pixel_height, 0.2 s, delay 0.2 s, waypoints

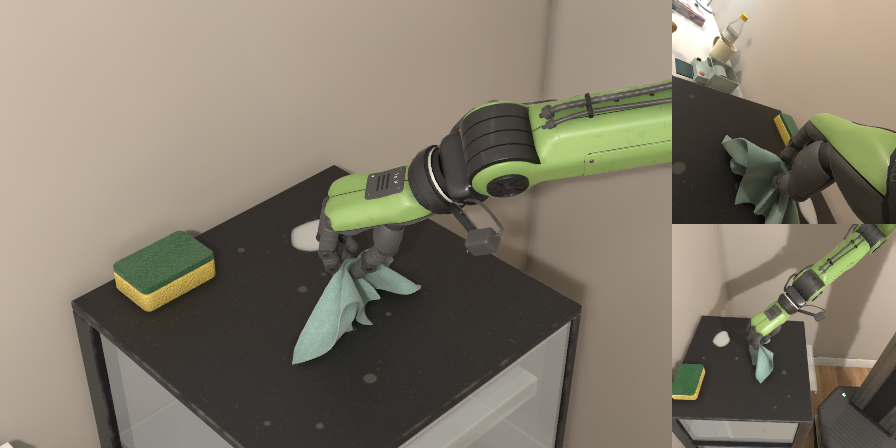R -2 703 903, -18 95 27, -97 -21 10, 0, tips 16 39 124, 21 56 125, 3 49 126, -12 48 122. Camera 768, -1 58 81, 100 2 0

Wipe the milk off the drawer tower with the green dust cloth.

R332247075498505506500t500508497i500497499m501495498r500500500
